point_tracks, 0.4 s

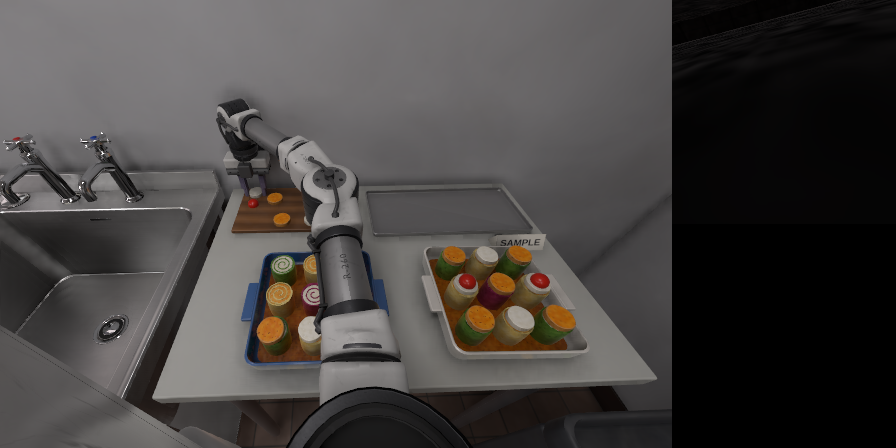R -237 -97 782, 0 71 70, 100 -3 2, 40. Base. Head 22 45. Camera 509, 0 -71 -71
0: (245.1, 154.0, 0.698)
1: (244.7, 190.5, 0.781)
2: (265.0, 190.0, 0.783)
base: (0.000, 0.000, 0.000)
head: (0.384, 0.786)

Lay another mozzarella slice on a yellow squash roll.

0: (240.6, 138.2, 0.640)
1: (241.2, 179.0, 0.725)
2: (262.2, 179.3, 0.724)
